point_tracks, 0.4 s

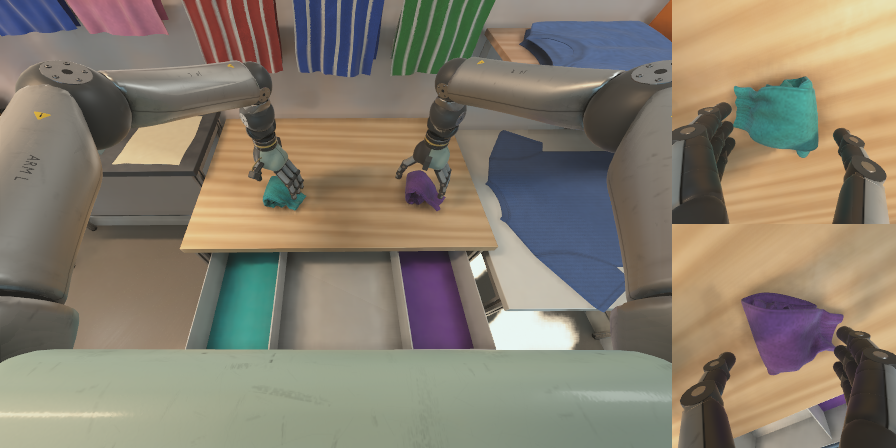R 257 -128 769, 2 54 84, 89 37 -26, 116, tips 0 -67 146, 23 67 147, 0 66 147, -23 68 147. L -178 -125 775, 1 55 84, -92 -32 22, 118, tips 0 69 146, 23 -67 147, 0 -67 147, -23 -67 147. Base. Head 0 57. Camera 1450, 0 -53 -84
0: (431.5, 149.7, 0.668)
1: (398.1, 173.6, 0.786)
2: (442.2, 188.1, 0.751)
3: (0.000, -0.067, 0.146)
4: (0.023, 0.067, 0.147)
5: (0.000, 0.066, 0.147)
6: (-0.023, 0.068, 0.147)
10: (267.7, 151.4, 0.674)
11: (257.4, 175.7, 0.790)
12: (296.7, 188.8, 0.760)
13: (0.000, 0.069, 0.146)
14: (0.023, -0.067, 0.147)
15: (0.000, -0.067, 0.147)
16: (-0.023, -0.067, 0.147)
base: (0.000, 0.000, 0.000)
head: (0.001, 1.002)

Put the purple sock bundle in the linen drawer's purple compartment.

0: (428.8, 156.0, 0.685)
1: (398.3, 179.1, 0.802)
2: (437.6, 192.3, 0.770)
3: (0.000, -0.065, 0.145)
4: (0.023, 0.063, 0.147)
5: (0.000, 0.064, 0.147)
6: (-0.023, 0.065, 0.147)
10: (269.5, 157.1, 0.691)
11: (260.0, 180.4, 0.806)
12: (296.8, 192.8, 0.777)
13: (0.000, 0.062, 0.146)
14: (0.023, -0.065, 0.147)
15: (0.000, -0.065, 0.147)
16: (-0.023, -0.065, 0.147)
head: (0.001, 1.000)
